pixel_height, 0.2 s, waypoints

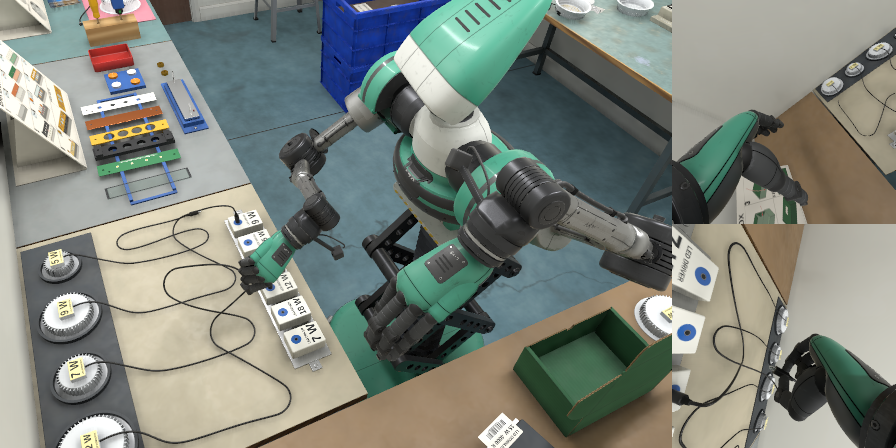R -154 935 728, -76 63 18, -22 1 -97, 0, tips 17 37 105, 19 56 108, 7 45 63, -10 42 56, -22 42 51. L 125 583 395, 0 100 0, 90 0 43, 96, tips 15 12 123, 21 -106 124, 4 -106 125, -13 -107 122, -28 -104 102. Base. Camera 1089, 3 72 69, 100 -5 0

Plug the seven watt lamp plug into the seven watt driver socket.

R252281155505501519501t503519488i505480486m500500500r500500500l500500500 L412318505 B500500500
